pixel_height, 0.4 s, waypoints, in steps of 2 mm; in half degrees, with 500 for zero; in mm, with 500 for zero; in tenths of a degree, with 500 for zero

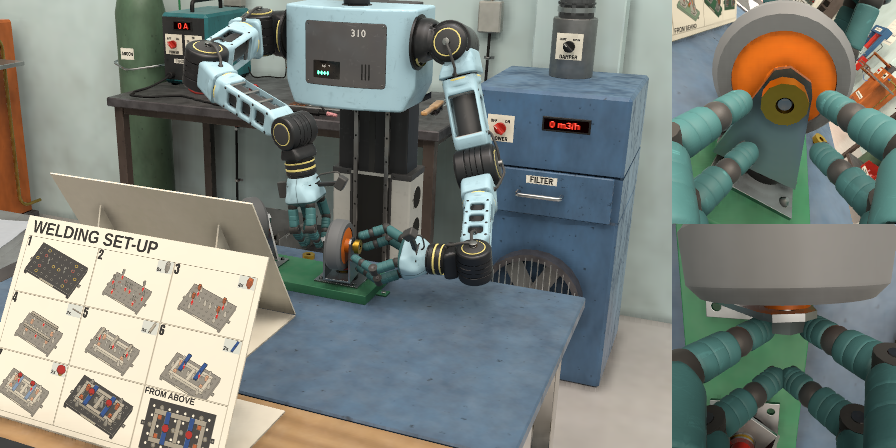R -40 589 1611, 16 98 -6, -33 0 -94, 13, tips 18 -13 130, 19 16 131, -19 4 130, -19 -6 130. L 58 605 1586, -92 6 38, 27 -60 75, 37, tips 19 26 131, 19 -26 131, -19 -25 131, -19 25 131. Base. Camera 1495, 0 33 95, 100 -1 0

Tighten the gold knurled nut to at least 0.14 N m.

R312239453500500500487t501510496i498484494m500485492r500515492 L365244452592501468499t500500500i500500500m500499501r500501500 B500500500
